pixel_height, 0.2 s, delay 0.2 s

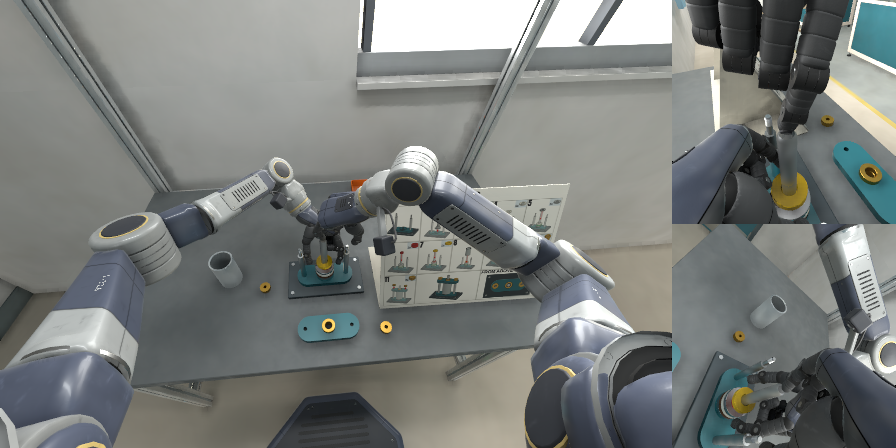R 5 453 337, 4 99 17, -98 1 17, 37, tips 15 11 124, 15 82 125, 6 43 74, -10 40 66, -21 39 60. L -30 556 348, 0 84 -55, -100 0 0, 37, tips 15 -11 125, 15 -83 126, 6 -44 75, -10 -40 66, -21 -39 60. Base. Head -5 50. Camera 646, 0 77 64, 100 0 0

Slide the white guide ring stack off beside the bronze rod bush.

R337239187500500500501t500500500i500500500m500500500r500500500l500500500 L324265060t500500500i500500500m501500499r500500500l500500500
